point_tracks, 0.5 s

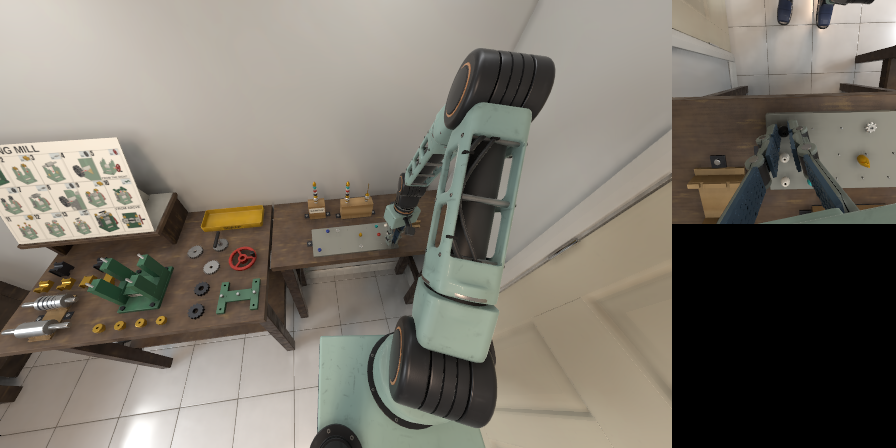R 216 60 857, 0 61 79, -93 28 -22, 14. Base. Camera 734, 0 -62 -79
0: (398.4, 219.0, 0.762)
1: (395.3, 237.4, 0.861)
2: (387.4, 240.0, 0.853)
base: (0.000, 0.000, 0.000)

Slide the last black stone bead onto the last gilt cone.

0: (394.0, 196.9, 0.729)
1: (390.8, 218.8, 0.827)
2: (383.5, 221.1, 0.821)
